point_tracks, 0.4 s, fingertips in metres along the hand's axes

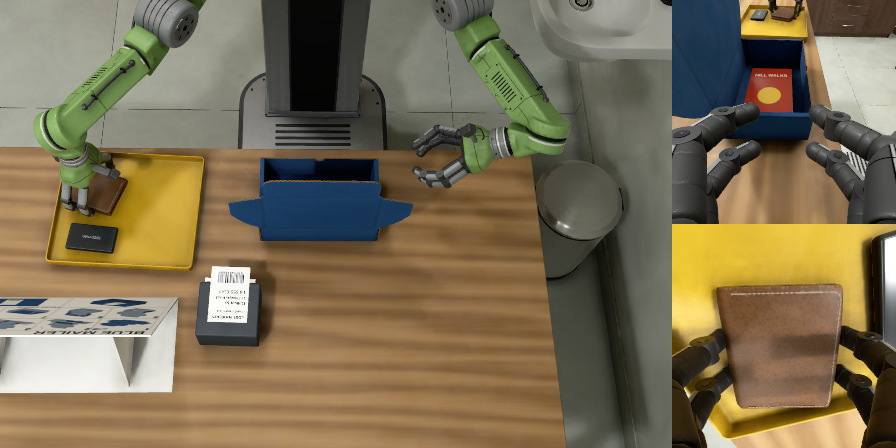R -519 -75 1710, -4 40 91, -33 86 -39, 84, tips 18 -51 147, 18 49 147, -18 49 147, -18 -51 146. L 173 -127 1618, -90 19 39, -1 -91 41, 40, tips 18 28 146, 18 -28 147, -18 -28 147, -18 28 147. Base. Camera 2399, 4 -40 -92
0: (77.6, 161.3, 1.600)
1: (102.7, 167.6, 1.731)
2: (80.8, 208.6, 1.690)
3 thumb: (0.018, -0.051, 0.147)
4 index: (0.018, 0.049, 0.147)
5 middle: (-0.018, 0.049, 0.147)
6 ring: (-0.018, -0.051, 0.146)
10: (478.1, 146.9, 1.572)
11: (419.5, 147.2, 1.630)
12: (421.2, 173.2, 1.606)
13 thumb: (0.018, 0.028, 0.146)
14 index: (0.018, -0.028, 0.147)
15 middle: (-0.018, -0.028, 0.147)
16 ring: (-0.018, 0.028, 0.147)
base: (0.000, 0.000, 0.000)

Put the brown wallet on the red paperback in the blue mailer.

0: (74.9, 154.2, 1.574)
1: (98.9, 164.3, 1.701)
2: (80.2, 199.1, 1.667)
3 thumb: (0.018, -0.027, 0.145)
4 index: (0.018, 0.012, 0.141)
5 middle: (-0.018, 0.011, 0.141)
6 ring: (-0.018, -0.011, 0.140)
10: (477.9, 147.0, 1.572)
11: (419.3, 147.3, 1.630)
12: (421.0, 173.3, 1.606)
13 thumb: (0.018, 0.028, 0.147)
14 index: (0.018, -0.028, 0.146)
